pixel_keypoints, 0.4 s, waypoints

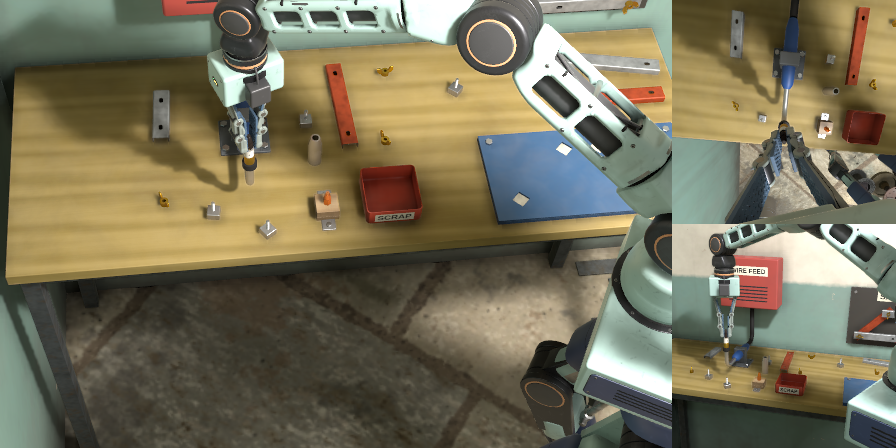R -135 -135 1732, -4 56 83, 89 -36 29, 10. Camera 2342, 4 -56 -83

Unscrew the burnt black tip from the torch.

R410290499398373498426363499
